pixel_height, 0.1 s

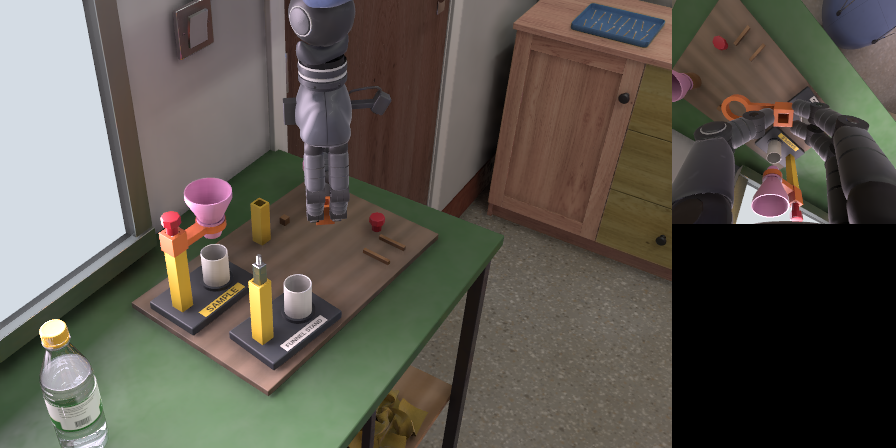R -5 630 858, 2 100 -3, 10 -3 -99, 20, tips 0 -23 176, 15 19 178, -15 19 178. Base. Camera 804, 1 62 79, 100 -2 0

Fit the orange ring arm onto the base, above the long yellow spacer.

R313200187501518501485t500518493i500487496m500486495 B500500500
